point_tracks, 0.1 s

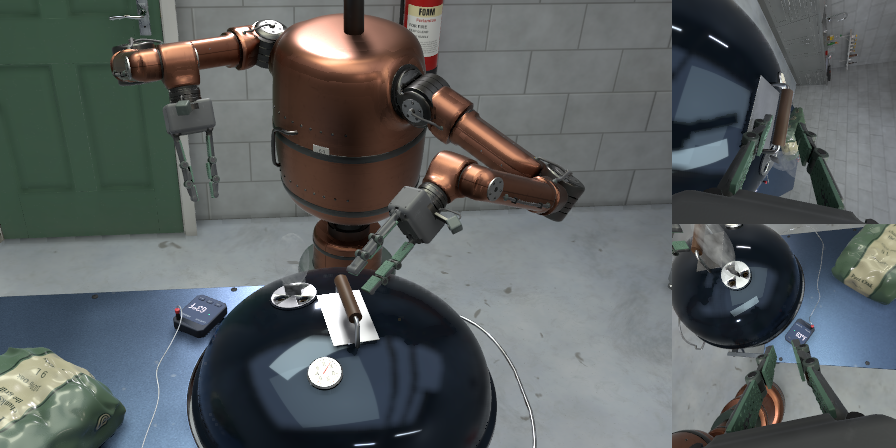R -276 -72 1616, 17 98 11, -93 20 -32, 30. L 55 91 1420, -64 71 -30, -51 -68 -53, 42. Camera 1126, 2 -83 -56
0: (191.2, 131.1, 1.603)
1: (213.9, 186.2, 1.624)
2: (190.5, 190.6, 1.608)
10: (405.3, 226.0, 1.455)
11: (356.8, 261.8, 1.403)
12: (373.5, 283.7, 1.436)

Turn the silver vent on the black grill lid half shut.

0: (191.1, 131.2, 1.603)
1: (214.0, 186.2, 1.624)
2: (190.5, 190.7, 1.608)
10: (408.9, 215.7, 1.467)
11: (362.5, 252.9, 1.418)
12: (375.8, 270.7, 1.445)
